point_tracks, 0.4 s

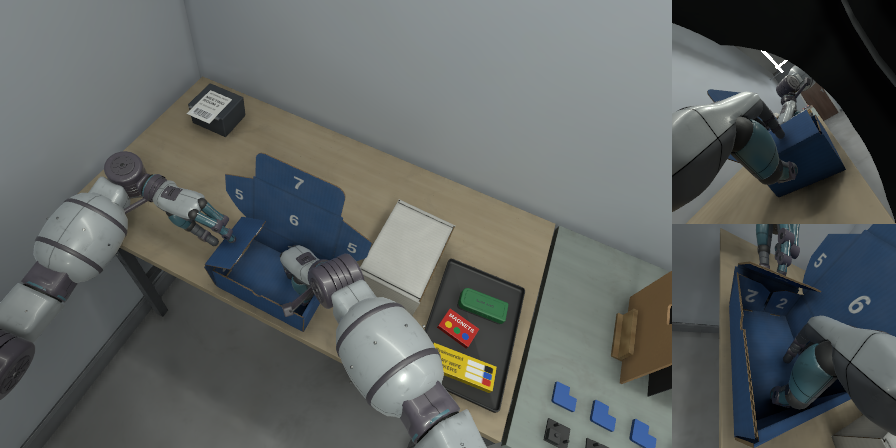R -93 146 1049, -9 55 83, -47 -76 45, 32, tips 22 21 153, 22 92 154, 9 54 90. L -266 32 1017, 60 64 48, -70 13 70, 32, tips 22 -22 153, 21 -94 155, 8 -54 93. Base. Camera 987, 8 -54 -84
0: (297.0, 260.3, 0.949)
1: (300.6, 293.6, 1.037)
2: (291.2, 275.6, 1.060)
3: (0.022, 0.021, 0.153)
4: (0.022, 0.092, 0.154)
5: (0.009, 0.054, 0.090)
10: (179.1, 202.2, 0.959)
11: (213.2, 238.1, 1.035)
12: (225.1, 235.6, 0.998)
13: (0.022, -0.022, 0.153)
14: (0.021, -0.094, 0.155)
15: (0.008, -0.054, 0.093)
base: (0.000, 0.000, 0.000)

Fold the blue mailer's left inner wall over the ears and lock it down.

0: (297.4, 265.3, 0.964)
1: (300.9, 297.5, 1.052)
2: (292.1, 280.8, 1.074)
3: (0.021, 0.024, 0.153)
4: (0.022, 0.093, 0.154)
5: (0.009, 0.054, 0.089)
10: (200.0, 210.3, 0.949)
11: (227.7, 245.3, 1.034)
12: (242.2, 245.1, 1.001)
13: (0.022, -0.021, 0.153)
14: (0.022, -0.095, 0.154)
